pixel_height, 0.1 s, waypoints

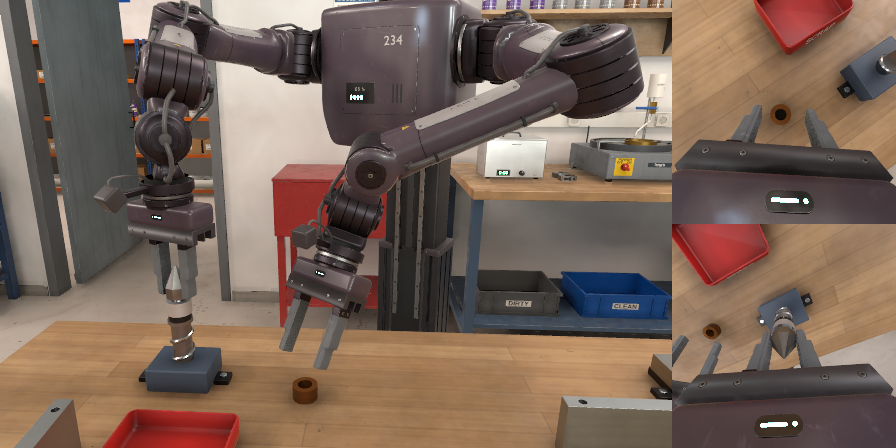R -223 271 631, 0 100 0, -91 0 41, 31. L -43 350 594, -33 87 -37, -73 0 68, 58. Base. Camera 419, 0 27 96, 100 0 0

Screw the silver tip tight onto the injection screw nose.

R176285149500531500469 L304350069500500500500 B500500500
